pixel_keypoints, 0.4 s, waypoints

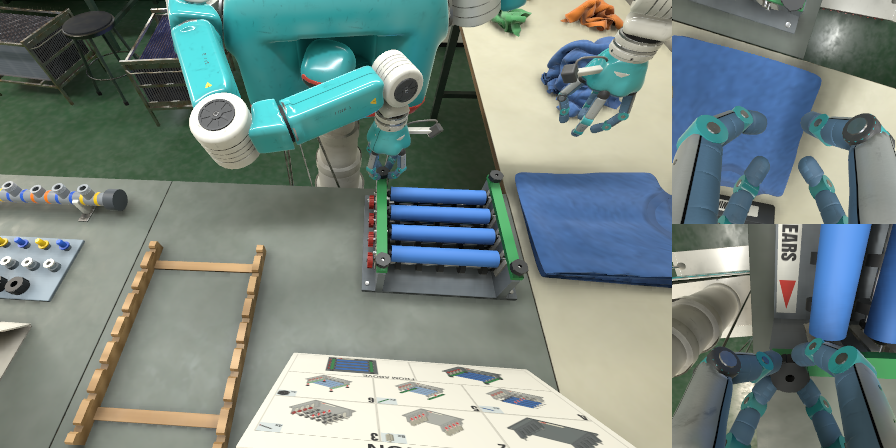R 106 -119 732, 3 56 83, -73 58 -37, 20, tips 0 -11 121, 17 0 123, 0 22 124, -16 0 122. L 448 -187 615, 2 57 82, -84 -44 33, 37, tips 0 26 124, 26 0 123, 0 -25 123, -25 0 123. Base. Camera 1417, -3 -56 -83

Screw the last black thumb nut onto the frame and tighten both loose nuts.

R552342476553401483539420475t500492501i507500500m500506500r494500500 L787251499724337501760355498i500500500m500500500r500500500 B500500500
